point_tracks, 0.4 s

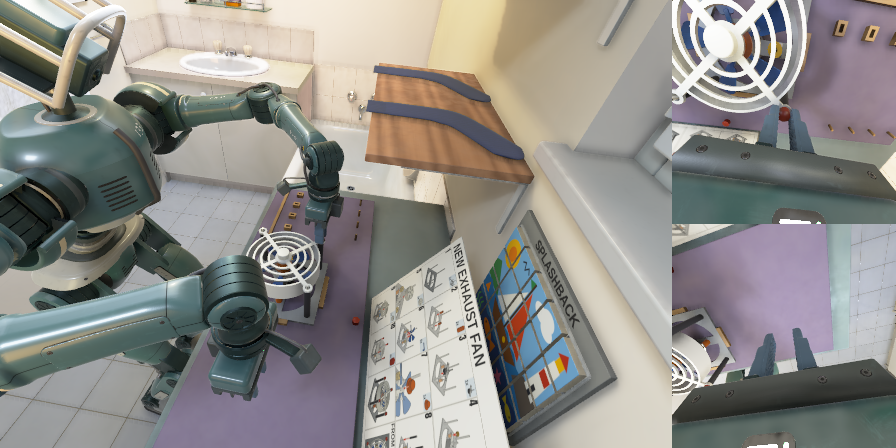R -120 226 473, -7 74 66, -17 65 -74, 25. L -36 27 769, -7 75 66, 23 -63 74, 15. Base. Camera 675, 7 -74 -66
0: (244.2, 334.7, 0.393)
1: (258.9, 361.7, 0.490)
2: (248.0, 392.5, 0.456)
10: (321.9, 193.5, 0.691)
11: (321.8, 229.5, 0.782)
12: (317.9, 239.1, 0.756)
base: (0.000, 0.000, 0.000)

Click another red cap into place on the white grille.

0: (245.5, 335.4, 0.394)
1: (259.7, 362.3, 0.490)
2: (248.8, 393.0, 0.457)
10: (321.9, 202.4, 0.706)
11: (320.7, 238.5, 0.793)
12: (318.5, 244.1, 0.778)
